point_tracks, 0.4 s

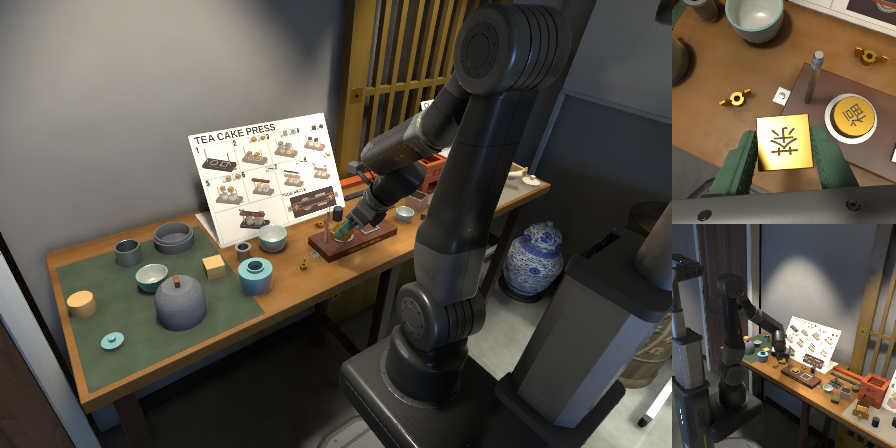R 19 12 977, -56 53 64, 42 -49 77, 43. Base. Camera 1472, 7 -82 -56
0: (372.6, 200.6, 0.901)
1: (337.3, 234.3, 0.953)
2: (347.7, 221.6, 1.002)
base: (0.000, 0.000, 0.000)

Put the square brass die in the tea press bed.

0: (401.5, 201.8, 0.952)
1: (368.9, 227.4, 1.029)
2: (382.0, 220.2, 1.062)
